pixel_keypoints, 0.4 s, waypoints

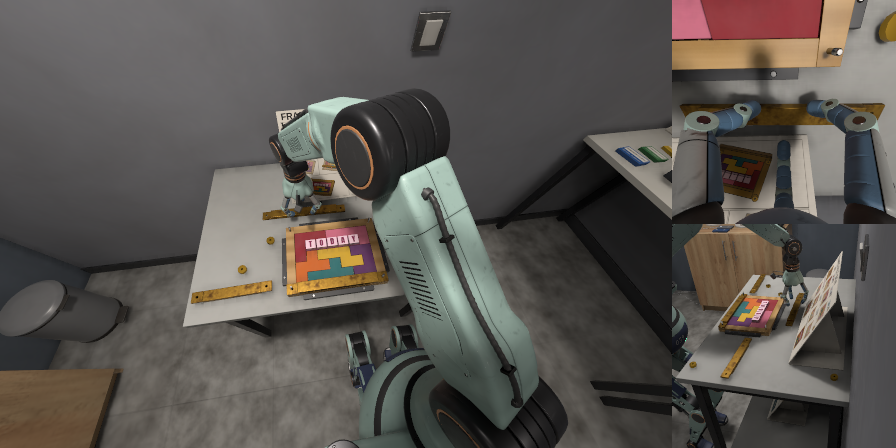R -114 -56 757, 0 53 85, -92 -33 20, 61, tips 0 -38 146, 33 19 147, -34 19 147. Base. Camera 656, 0 -53 -85

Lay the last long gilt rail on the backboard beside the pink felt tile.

R462447538479486533456474534t500499500i500499499m500500500 B500500500
